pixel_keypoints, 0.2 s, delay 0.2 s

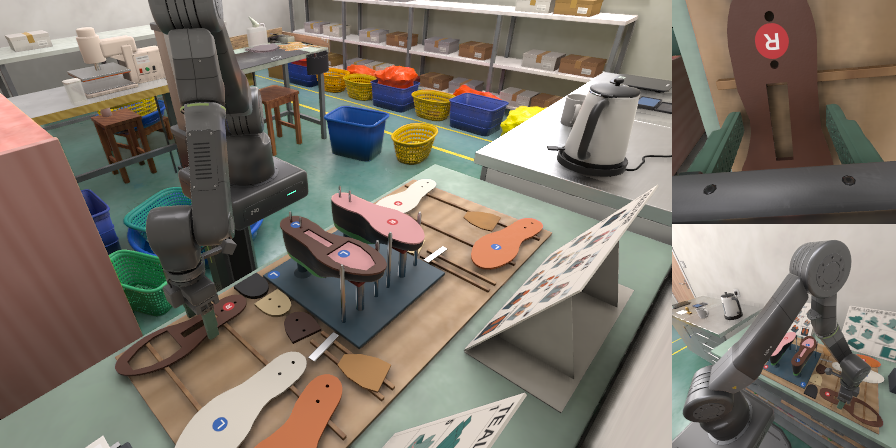R -267 193 837, 3 82 56, 71 38 -60, 71. Base. Camera 650, -3 -83 -56

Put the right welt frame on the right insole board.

R352576502355628499378661503 B500500500
